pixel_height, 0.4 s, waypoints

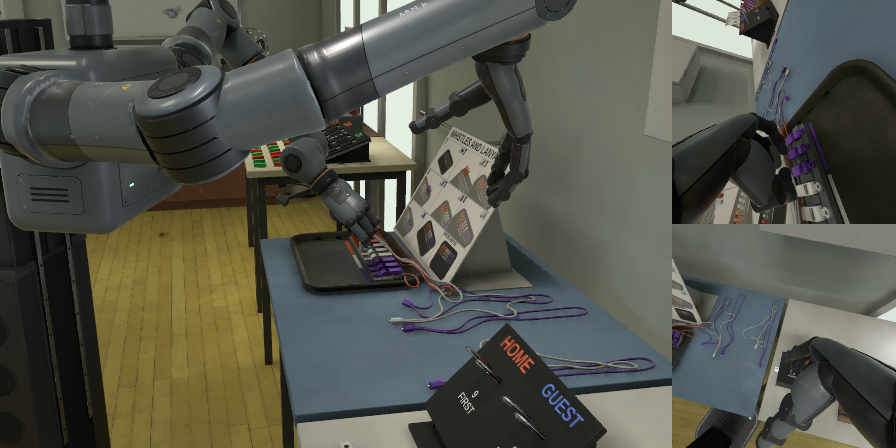R 146 173 825, -57 75 35, 79 61 0, 96, tips 17 -13 122, 29 106 123, 6 107 125, -18 107 121. L 57 480 1421, 48 81 33, -52 -4 85, 8, tips 18 -29 107, 25 -63 109, 6 -44 75, -13 -40 66. Base. Camera 558, 0 30 95, 100 1 0

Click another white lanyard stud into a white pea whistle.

R458154385t500500500i500500500m500500500r500500500 L371249079502502546500t500500500i500500500m500500500r500500500
